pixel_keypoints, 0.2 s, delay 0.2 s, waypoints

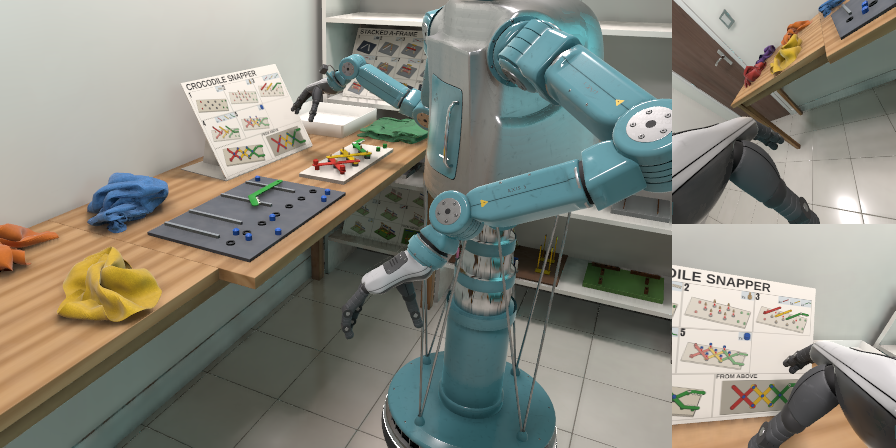R -104 -351 1836, -48 86 15, -47 -40 78, 96, tips 16 -12 123, 24 106 124, 7 105 125. L 79 166 952, 0 91 41, 99 -6 13, 96, tips 15 12 123, 21 -106 124, 4 -106 125. Base. Camera 569, 0 -91 -41

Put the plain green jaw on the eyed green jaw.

R482286490470343494457331486t499516501i500488501m500489500 L549551500 B500500500
